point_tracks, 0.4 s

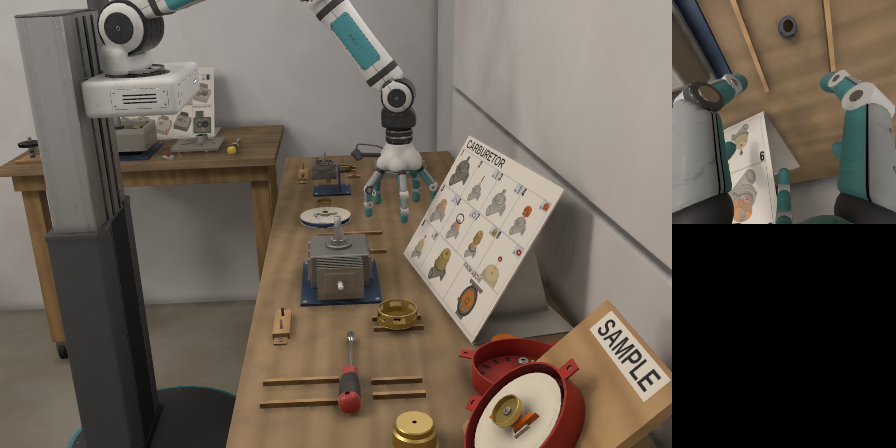R 146 -41 1584, 4 94 34, 94 -15 31, 135, tips 0 -75 147, 72 -24 147, 44 61 147, -44 61 147, -72 -23 147. Base. Camera 1446, -4 -94 -34
0: (398.4, 153.5, 1.543)
1: (367.6, 209.9, 1.560)
2: (429.6, 200.0, 1.607)
3: (0.000, -0.075, 0.147)
4: (0.072, -0.024, 0.147)
5: (0.044, 0.061, 0.147)
6: (-0.044, 0.061, 0.147)
7: (-0.072, -0.023, 0.147)
base: (0.000, 0.000, 0.000)

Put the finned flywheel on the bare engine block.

0: (398.4, 153.5, 1.543)
1: (367.4, 209.9, 1.560)
2: (429.7, 200.0, 1.607)
3: (0.000, -0.075, 0.146)
4: (0.071, -0.024, 0.146)
6: (-0.046, 0.061, 0.147)
7: (-0.071, -0.023, 0.146)
base: (-0.002, -0.016, -0.004)
